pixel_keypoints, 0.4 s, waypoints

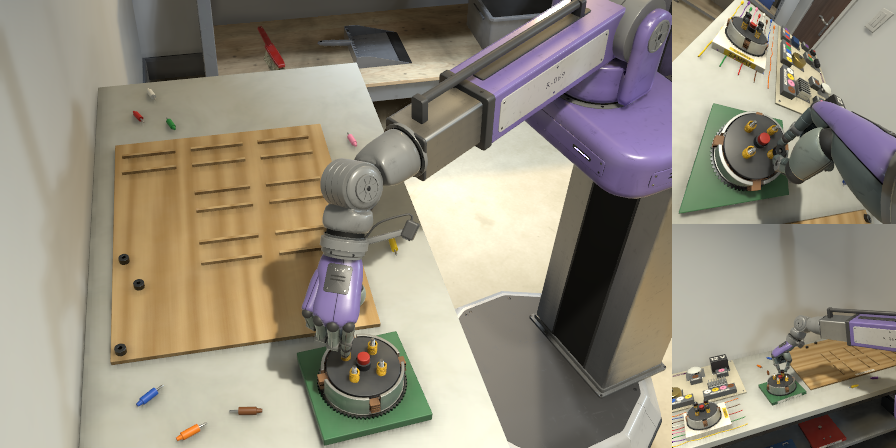R 14 170 1155, 1 73 68, -22 66 -71, 0, tips 12 33 121, 17 58 122, 7 33 77, -8 29 70, -16 30 60. Base. Camera 1847, 0 -74 -67

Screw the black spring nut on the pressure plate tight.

R510590501516674496504681504t507518493i502485495m500499495r500499495l500500498 B500500500
